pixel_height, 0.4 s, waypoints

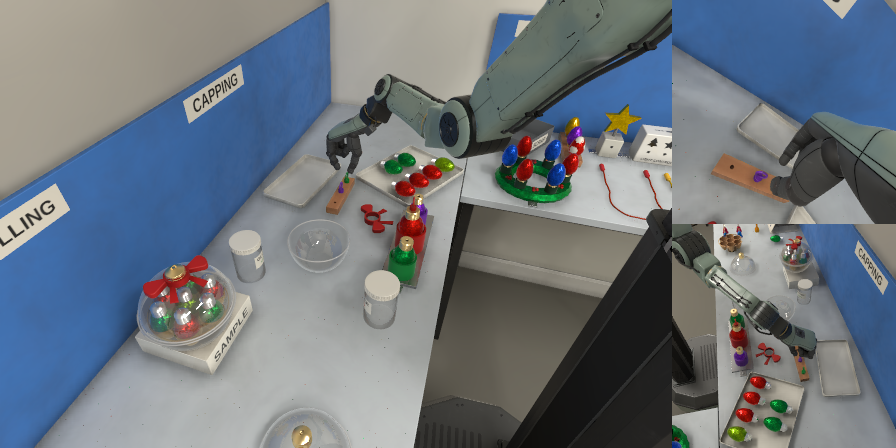R 16 609 981, 1 100 -1, -88 1 48, 10, tips 19 36 149, 21 77 150, 8 53 89, -13 49 79. Base. Camera 713, -1 64 77, 100 1 0

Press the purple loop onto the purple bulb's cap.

R342168094501500500501t500500500i499500500m500500500r500500499 B500500500
